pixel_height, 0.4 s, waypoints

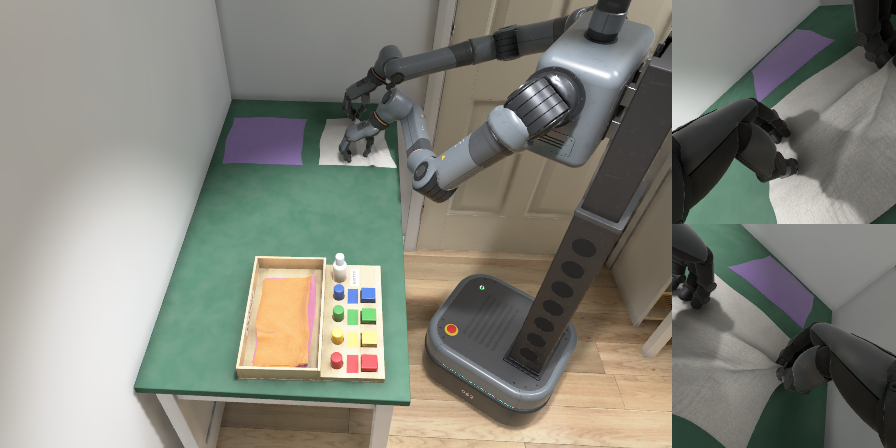R 72 1014 1484, 2 100 0, -100 2 1, 0, tips 18 46 120, 25 60 124, 6 61 124, -13 56 121. L 67 1035 1308, 0 100 0, 100 0 0, 35, tips 17 -21 123, 26 -72 124, 6 -73 125, -15 -72 121. Base. Camera 1051, 0 72 69, 100 0 0

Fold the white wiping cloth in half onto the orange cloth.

R356115037500500500500t503522488i499484494m500490496r500501500 L356153012500500500476t501481496i499510498m500506498r500507500 B500500500
